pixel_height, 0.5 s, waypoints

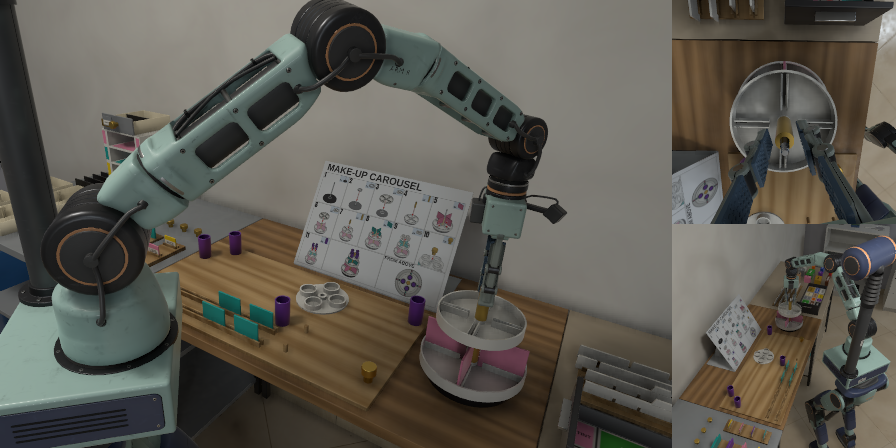R 295 438 732, 0 100 -1, -25 -1 -97, 36. Base. Camera 639, 2 40 91, 100 -5 0

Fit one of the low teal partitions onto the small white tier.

R491256264500503500500
